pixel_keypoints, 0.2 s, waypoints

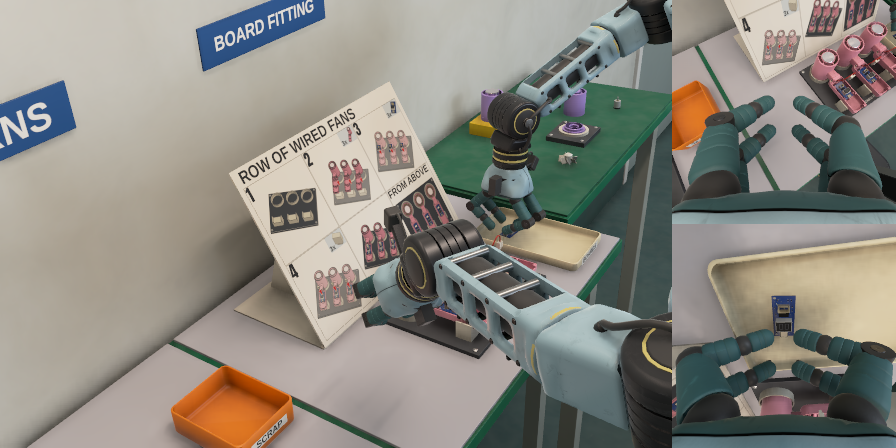R 303 15 1396, 2 90 45, 74 29 -61, 16, tips 19 -16 109, 19 16 109, -19 15 109, -19 -16 109. L 70 99 991, -18 29 94, 94 -23 26, 18, tips 19 17 131, 19 -17 131, -19 -17 131, -19 17 131. Base. Camera 752, -8 -86 -50

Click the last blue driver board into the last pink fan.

R670428505t500500500i500500500m500500500r500500500 L579582500t500500500i500500499m500500500r500500500 B500500500
